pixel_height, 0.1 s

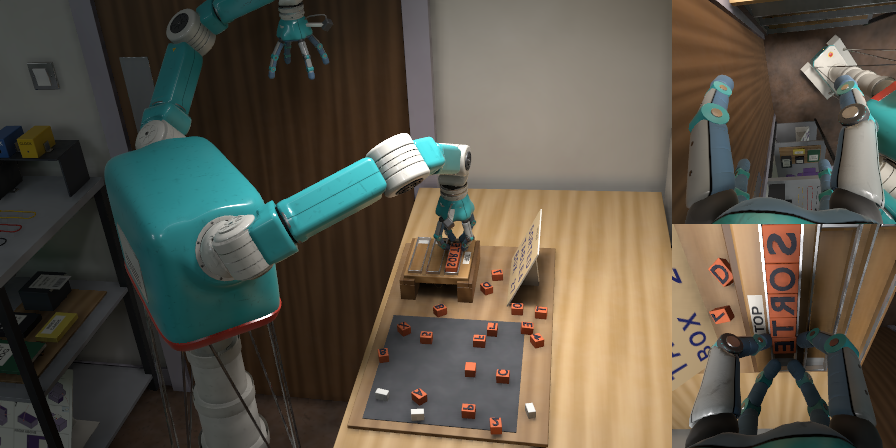R 168 1003 1616, 2 100 6, -50 -4 87, 27, tips 0 -26 122, 27 0 122, 0 15 119, -14 0 119. L -165 674 1962, 0 100 0, 44 0 -90, 126, tips 0 73 123, 73 0 123, 0 -73 123, -73 0 123. Base. Camera 1092, -5 50 87, 99 11 0

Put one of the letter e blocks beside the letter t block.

R456236101501501500505t500497500i503500500m500505500r495500500 L298066419500500500500 B500500500
